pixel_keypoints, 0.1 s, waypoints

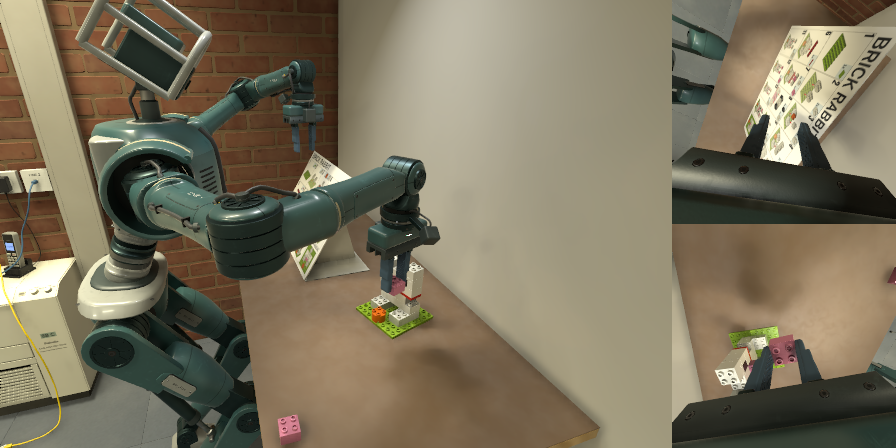R 111 110 692, -1 92 39, -78 24 -58, 30. L -95 -231 1085, 0 92 39, 83 -22 52, 40. Base. Camera 1287, 0 -92 -39

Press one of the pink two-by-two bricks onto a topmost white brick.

R574477544575557537562566546 L467322499476383500459386499 B500500500
